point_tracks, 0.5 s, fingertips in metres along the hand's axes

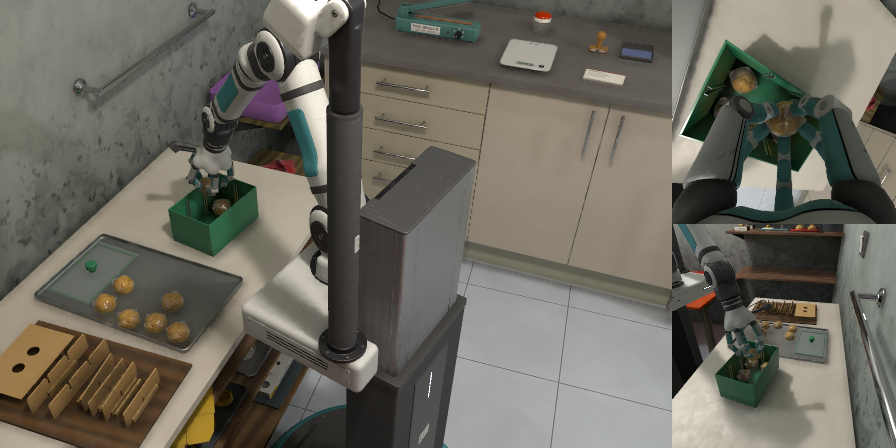R -341 -112 1875, -26 57 78, 77 -36 52, 37, tips 0 -24 147, 25 -8 147, 16 22 147, -16 22 147, -26 -9 147. Base. Camera 1223, 0 -79 -62
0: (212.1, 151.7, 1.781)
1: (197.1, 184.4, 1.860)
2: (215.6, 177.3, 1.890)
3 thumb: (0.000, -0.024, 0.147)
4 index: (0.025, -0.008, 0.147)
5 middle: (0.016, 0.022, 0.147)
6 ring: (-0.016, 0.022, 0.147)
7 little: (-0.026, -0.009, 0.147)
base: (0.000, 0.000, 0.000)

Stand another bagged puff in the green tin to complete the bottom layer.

0: (212.8, 160.1, 1.797)
1: (200.2, 191.3, 1.880)
2: (213.9, 186.0, 1.902)
3 thumb: (0.000, -0.021, 0.145)
4 index: (0.021, -0.006, 0.145)
5 middle: (0.013, 0.018, 0.145)
6 ring: (-0.013, 0.019, 0.145)
7 little: (-0.021, -0.007, 0.145)
